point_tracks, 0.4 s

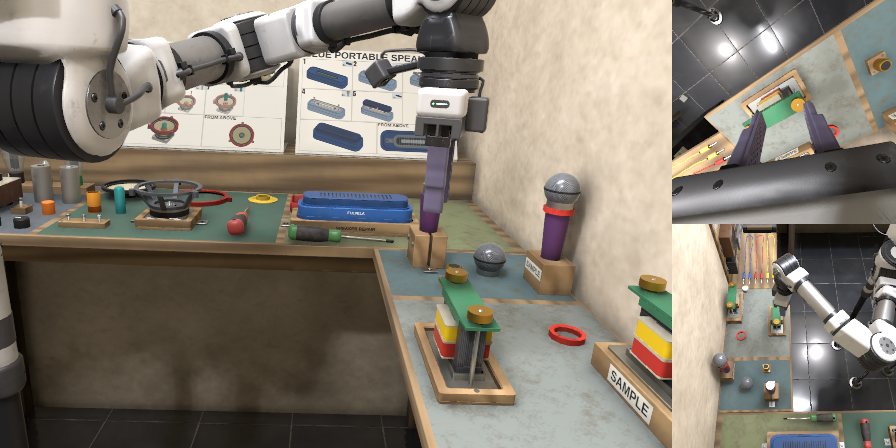R 116 -32 613, -5 96 29, 31 -26 92, 45. Base. Camera 329, 5 -96 -29
0: (447.0, 87.5, 0.579)
1: (432.0, 201.6, 0.584)
2: (439.7, 189.7, 0.643)
base: (0.000, 0.000, 0.000)

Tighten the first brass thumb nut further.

0: (436.4, 70.2, 0.571)
1: (420.6, 186.1, 0.575)
2: (429.7, 175.6, 0.634)
